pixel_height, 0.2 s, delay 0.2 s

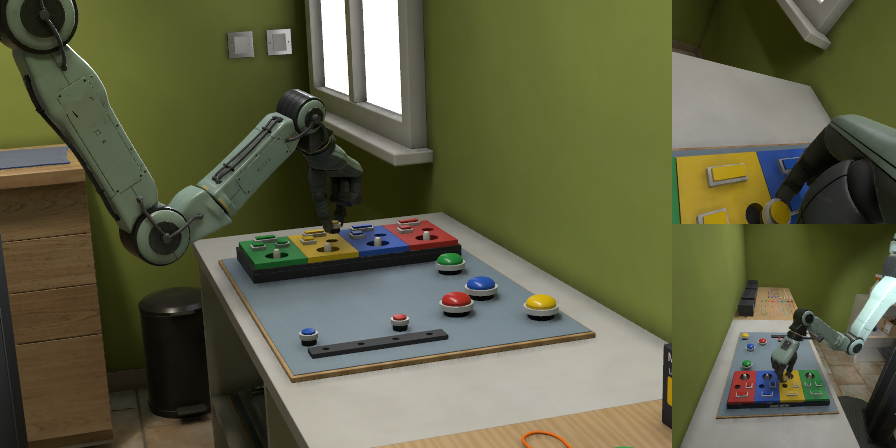R -29 477 1998, 0 100 -1, 51 0 86, 11, tips 19 35 148, 21 78 150, 8 54 75, -13 52 68. Base. Camera 572, -1 24 97, 100 5 0

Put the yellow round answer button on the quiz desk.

R330222086501500500489t502513496i502487497m500500500r500500500 B500500500
